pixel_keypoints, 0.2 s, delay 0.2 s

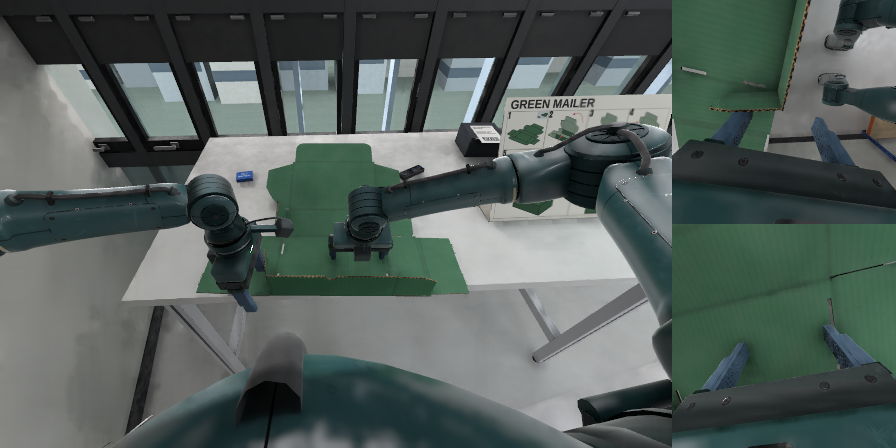R 50 69 623, 0 45 89, 100 -1 1, 100. L -154 118 517, 8 71 70, 0 70 -71, 78. Base. Head -10 46. Camera 515, 0 -69 -72

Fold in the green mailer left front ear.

R525515511495547508546547509 L430532505443620519449570488 B500500500
